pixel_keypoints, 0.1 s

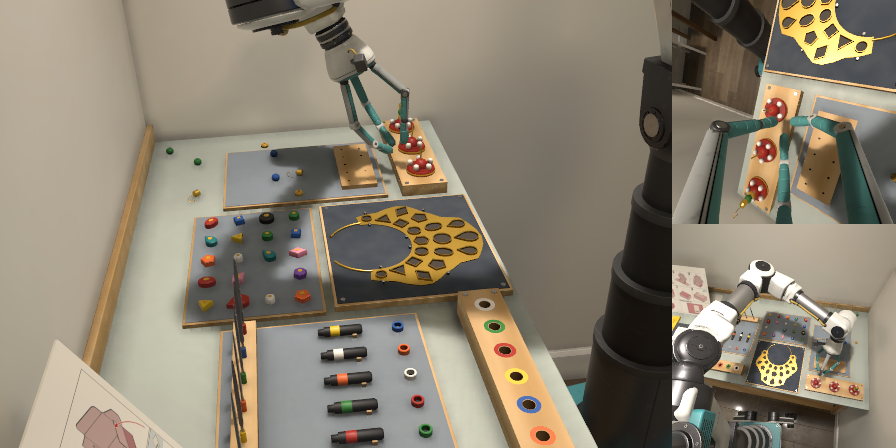R 103 -147 1335, 49 79 37, -85 33 42, 22, tips 0 -17 199, 15 9 199, -15 9 200. Base. Camera 658, -4 -85 -53

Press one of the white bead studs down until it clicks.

R537278491567368499547375496t500500500i500500500m500500500 B500500500
